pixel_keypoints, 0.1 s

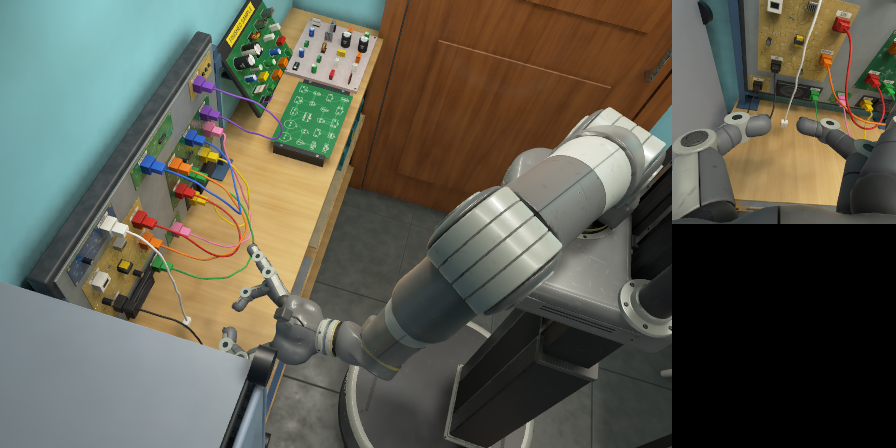R -186 167 982, -93 -11 34, 26 -85 45, 29, tips 0 -27 158, 30 124 157, 0 25 160, -30 125 157. Base. Camera 1946, 11 -55 -83

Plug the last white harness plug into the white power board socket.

R456669544393667542400634538t500500500i500499500m500500500r500500500 B500500500
